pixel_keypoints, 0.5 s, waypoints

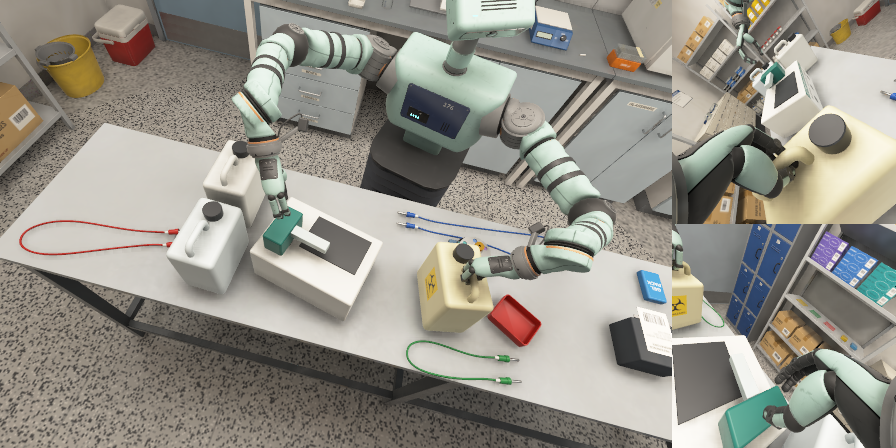R -110 -42 717, 10 51 85, 4 85 -52, 28, tips 12 19 104, 20 60 105, 5 60 105. L 298 122 747, -10 52 85, 99 6 8, 0, tips 14 -39 100, 21 -46 106, 4 -35 98. Base. Camera 853, 11 -52 -85

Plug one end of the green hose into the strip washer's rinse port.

R433412499449453501448483497t500499500i499501500m500500500 L661543501649580503618577498t499528504i499470496m503456504 B500500500
